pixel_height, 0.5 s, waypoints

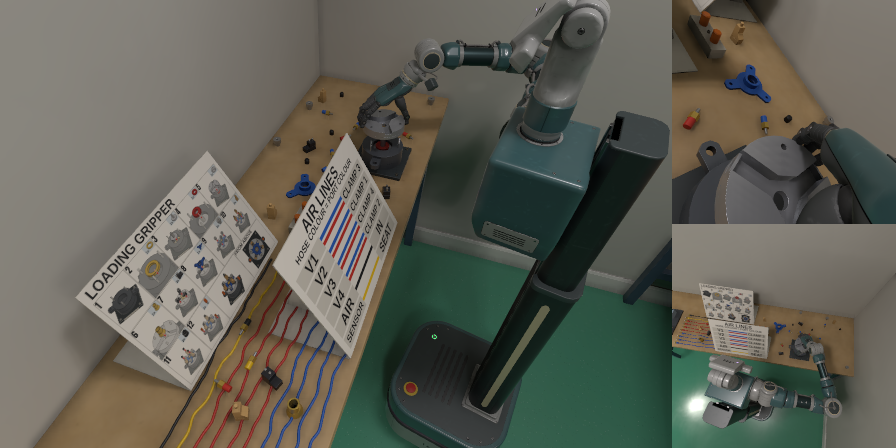R 147 749 1105, 0 100 1, -99 0 -15, 96, tips 15 -13 121, 22 120 115, 4 120 116, -13 116 117, -28 113 96. Base. Camera 884, 0 73 68, 100 0 0

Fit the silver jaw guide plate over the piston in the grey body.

R385127126499496500500t500538503i498480507m499489503r503492503l500501500
